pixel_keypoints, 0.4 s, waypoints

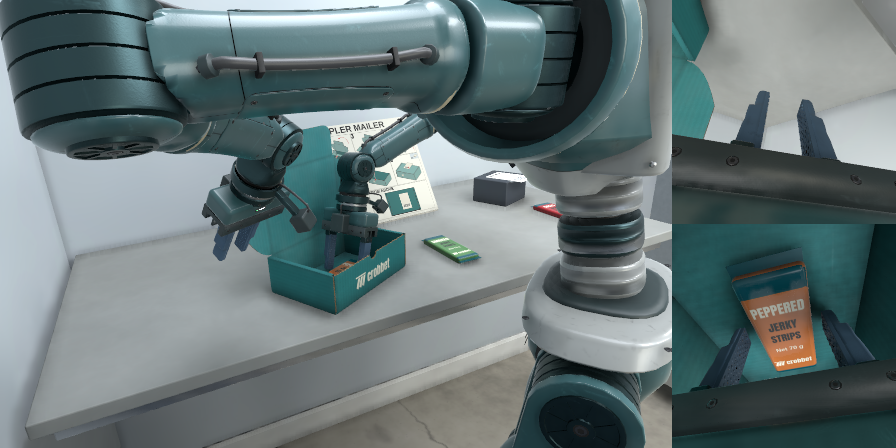R 18 91 946, -11 99 11, 78 15 -61, 74. L -159 34 686, -39 67 64, -64 30 -71, 30. Base. Camera 421, -7 -94 -33

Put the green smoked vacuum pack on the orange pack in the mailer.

R517427484494508482531518485
